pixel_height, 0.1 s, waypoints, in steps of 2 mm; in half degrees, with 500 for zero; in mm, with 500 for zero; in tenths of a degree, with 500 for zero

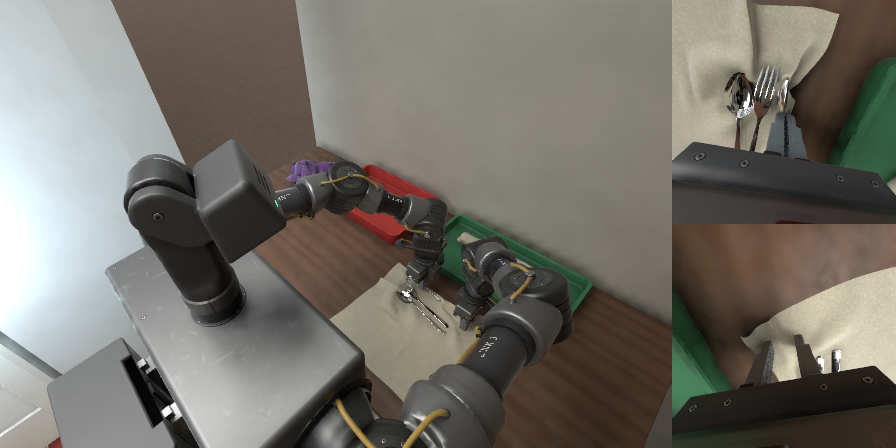R 289 922 540, -1 100 0, -73 -1 -68, 30. L 184 901 661, 0 100 0, 78 0 63, 3. Base. Camera 1755, -6 68 73, 100 9 0

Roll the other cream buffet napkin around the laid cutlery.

R467321416501500499501 L416278430500499501501 B499500500
